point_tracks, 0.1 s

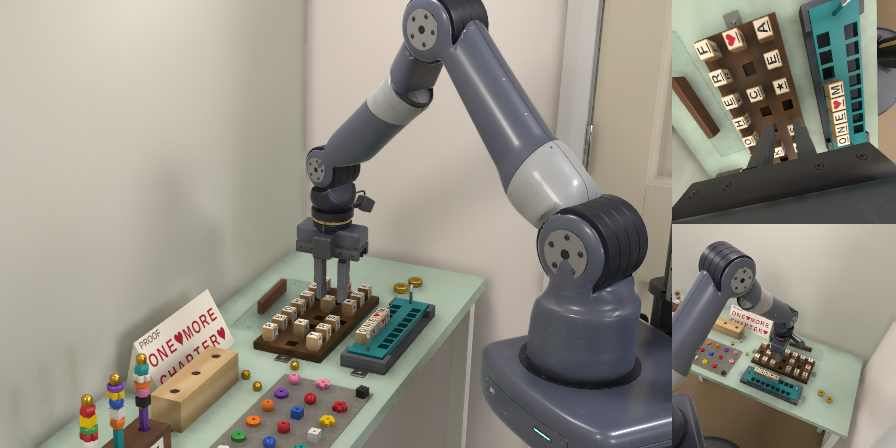R -7 115 1875, -1 94 35, 92 15 -37, 27. Base. Camera 836, 2 -94 -35
0: (331.4, 224.3, 1.833)
1: (317.9, 289.1, 1.883)
2: (343.4, 294.0, 1.866)
base: (0.000, 0.000, 0.000)

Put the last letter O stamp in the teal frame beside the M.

0: (303.1, 226.2, 1.839)
1: (290.0, 290.6, 1.889)
2: (315.2, 295.6, 1.872)
